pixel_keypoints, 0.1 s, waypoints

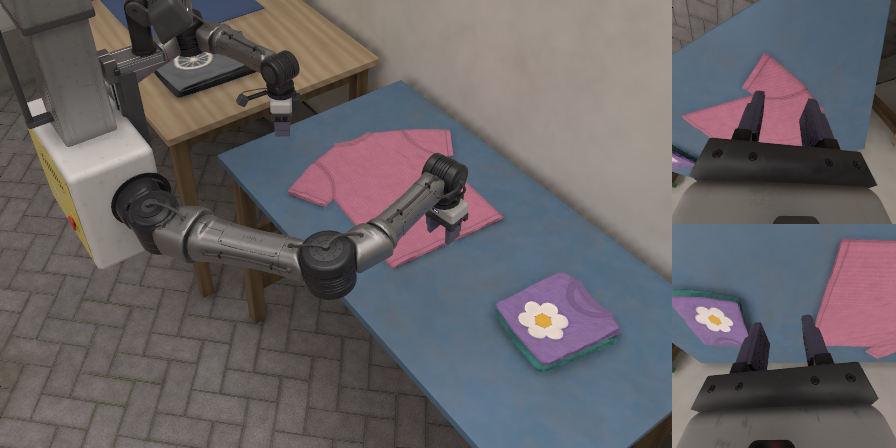R 241 14 1572, 10 66 74, -67 -51 54, 42. L -141 -261 1851, -1 70 72, -3 -72 70, 45. Camera 1347, 1 -70 -71

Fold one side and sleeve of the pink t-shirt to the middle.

R603454507614519508591500506 L445300503448345503446368503
